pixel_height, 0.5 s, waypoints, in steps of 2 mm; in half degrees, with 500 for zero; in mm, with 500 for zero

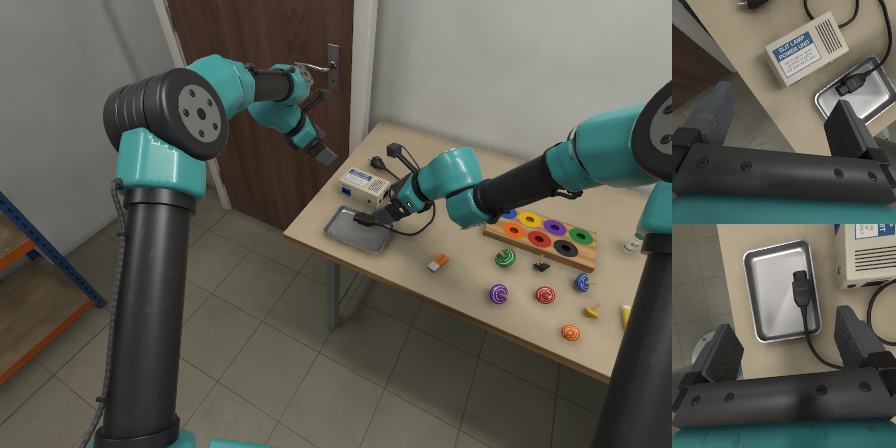R 126 565 586, -56 76 33, 49 -2 87, 94. L -34 535 766, 61 76 20, 31 0 -95, 93. Camera 1500, 0 74 68, 100 0 0

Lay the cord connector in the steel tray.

done
